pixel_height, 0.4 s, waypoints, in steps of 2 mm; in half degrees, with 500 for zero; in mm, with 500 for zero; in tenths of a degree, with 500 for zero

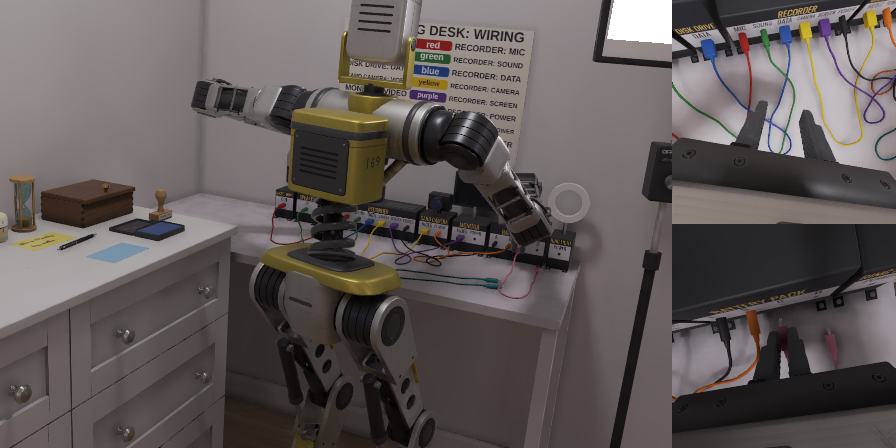R 537 553 1914, 16 91 38, 92 0 -38, 10. L 46 463 2003, 34 89 31, 67 0 -74, 40. Base. Camera 1346, 2 26 96, 100 -8 0

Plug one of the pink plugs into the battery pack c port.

R519247397500500500490 L339194441 B500500500
